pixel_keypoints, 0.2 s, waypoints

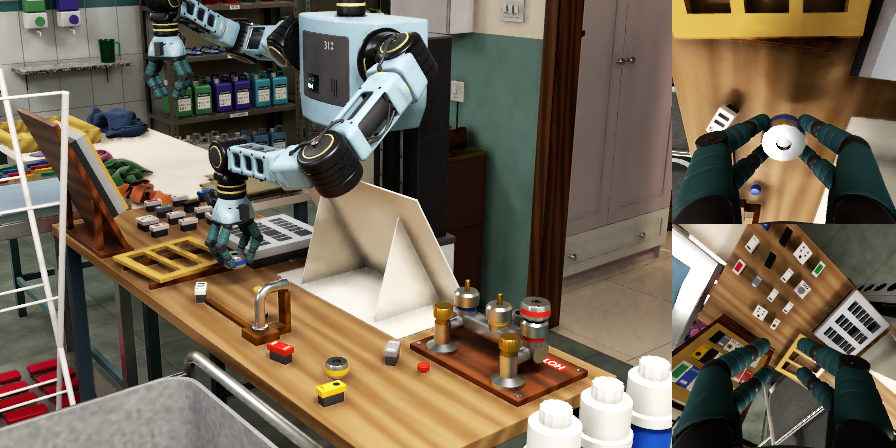R -399 -318 2073, 1 95 31, 97 7 -25, 27, tips 19 -22 131, 19 22 131, -19 22 131, -19 -22 131. L -211 70 1799, 1 95 30, 74 -21 64, 28, tips 19 22 130, 19 -22 131, -19 -22 130, -19 22 130. Base. Camera 684, -1 -95 -31

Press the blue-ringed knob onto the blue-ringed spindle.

R331227500t500500500i500500500m500500500r500500500 L403461481412543480399549484t500493498i500513496m500512496r500487496 B500500500
